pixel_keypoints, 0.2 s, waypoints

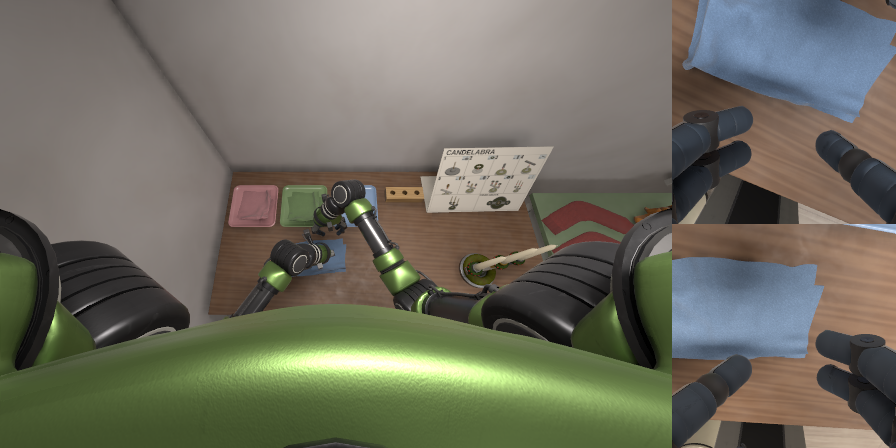R -20 27 886, 6 43 90, 97 -24 5, 38, tips 0 -28 145, 12 27 146, -12 27 147. L -67 126 849, -8 28 96, 94 -30 16, 38, tips 0 28 146, 12 -27 146, -12 -27 147. Base. Head 0 69. Camera 1032, 0 -36 -93

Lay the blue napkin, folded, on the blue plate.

R484485492483513490495507491t500500500i500499500m500500500 L489549486496551489480558489t500500500i500500500m500501500 B500500500
